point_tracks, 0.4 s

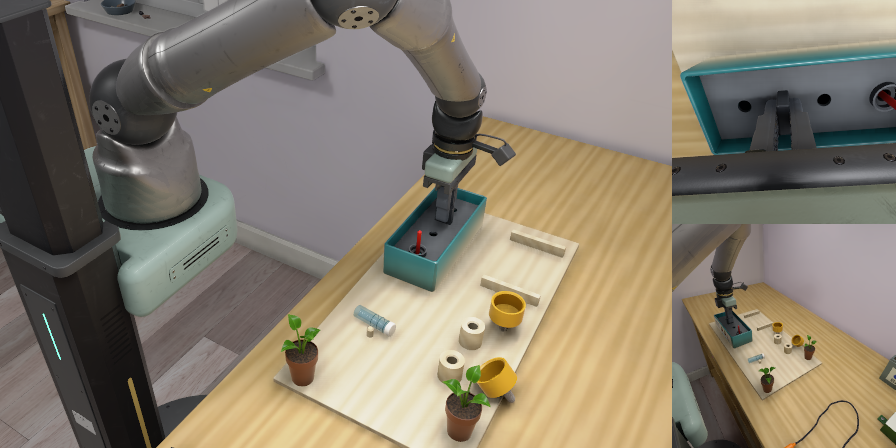R 188 -22 1117, 0 80 60, -53 50 -68, 10. Camera 722, 0 -80 -60
0: (451.8, 149.8, 1.046)
1: (447.6, 206.0, 1.128)
2: (440.4, 214.6, 1.107)

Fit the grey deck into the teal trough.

0: (451.7, 150.3, 1.046)
1: (449.6, 204.1, 1.134)
2: (438.3, 217.6, 1.102)
